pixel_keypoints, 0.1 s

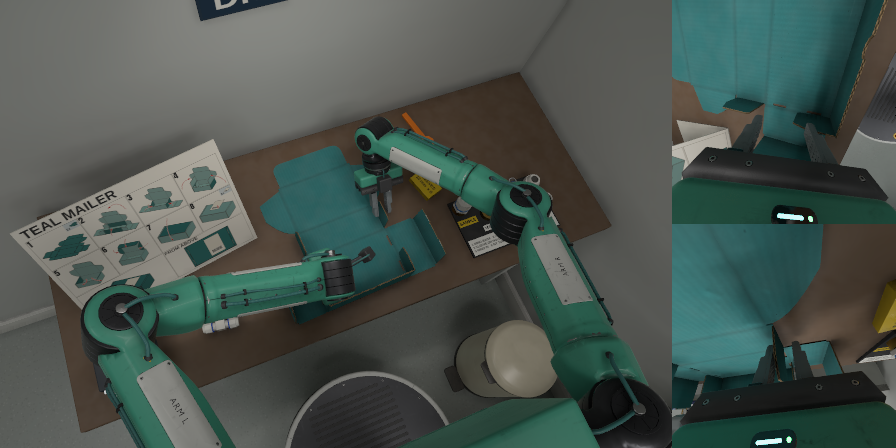R 117 -38 1233, 14 80 58, 93 -31 20, 24. L -37 118 1098, -17 9 98, 33 95 -3, 62. Base. Camera 1163, 8 -34 -94

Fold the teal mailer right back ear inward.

R540416500542478502548475498 L491579503489605503477550503 B500500500
